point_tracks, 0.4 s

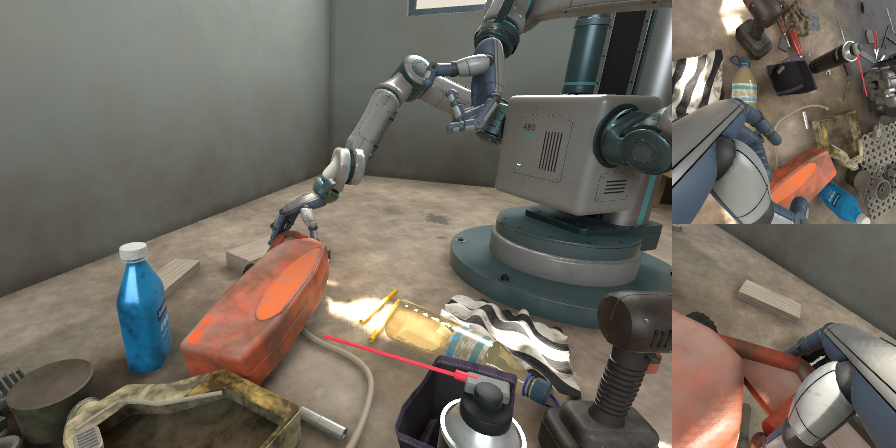R -101 48 853, -11 99 12, -94 -14 29, 82, tips 14 0 122, 21 100 120, 3 94 123, -13 93 119, -28 92 103. L 152 -175 540, -91 41 -5, -42 -90 10, 37, tips 15 -9 114, 15 -86 115, 7 -37 87, -9 -32 78, -18 -32 70. Camera 426, 2 -95 -32
0: (296.9, 192.5, 0.839)
1: (311.9, 247.4, 0.838)
2: (272.1, 240.3, 0.868)
3: (0.014, 0.000, 0.122)
4: (0.021, 0.100, 0.120)
5: (0.003, 0.094, 0.123)
6: (-0.013, 0.093, 0.119)
7: (-0.028, 0.092, 0.103)
10: (509.6, 73.0, 0.546)
11: (429.0, 88.0, 0.543)
12: (446.3, 121.9, 0.537)
13: (0.015, -0.009, 0.114)
14: (0.015, -0.086, 0.115)
15: (0.007, -0.037, 0.087)
16: (-0.009, -0.032, 0.078)
17: (-0.018, -0.032, 0.070)

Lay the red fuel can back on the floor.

0: (258.8, 190.5, 0.833)
1: (274.6, 243.9, 0.842)
2: (239.0, 241.1, 0.850)
3: (0.017, 0.016, 0.123)
4: (0.020, 0.090, 0.123)
5: (0.004, 0.086, 0.123)
6: (-0.013, 0.092, 0.119)
10: (509.5, 73.1, 0.547)
11: (429.0, 88.1, 0.544)
12: (446.2, 121.8, 0.538)
13: (0.016, -0.008, 0.114)
15: (0.006, -0.036, 0.086)
16: (-0.009, -0.031, 0.077)
